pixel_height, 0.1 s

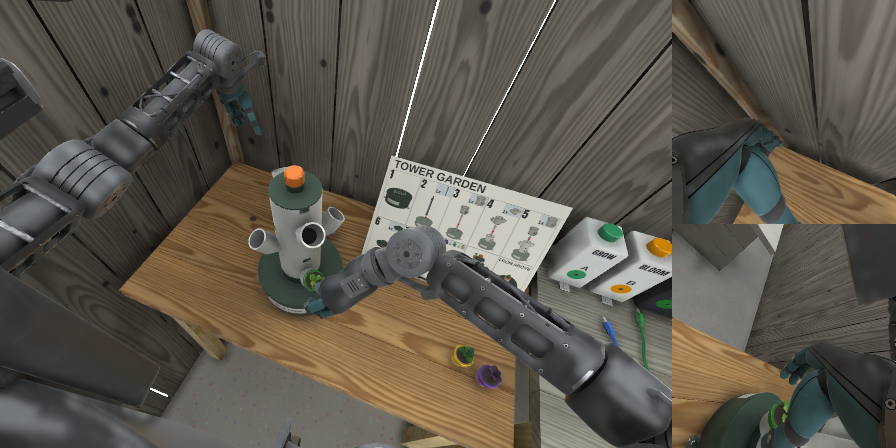R 24 575 270, -24 85 47, -77 12 -63, 73, tips 15 3 125, 24 91 126, 6 91 125, -10 41 64. L -204 521 730, 30 94 -18, 46 -30 -83, 96, tips 16 17 120, 21 -108 123, 4 -112 123, -12 -112 119. Base. Camera 779, 4 79 61, 100 -5 0

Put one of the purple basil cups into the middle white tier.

R355300192489495495500t500500500i500500500m500501500r500499502 L250124258t500501500i500496498m500499500r500500500 B500500500
